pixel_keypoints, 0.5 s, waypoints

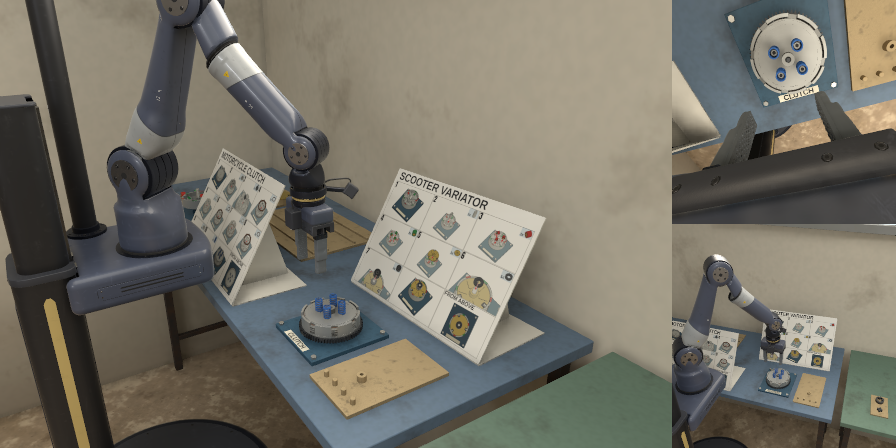R -49 71 1099, 2 93 37, 50 31 -81, 67. Base. Camera 639, -2 -93 -37

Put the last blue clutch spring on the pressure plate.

R470454492461528497484555488 B500500500
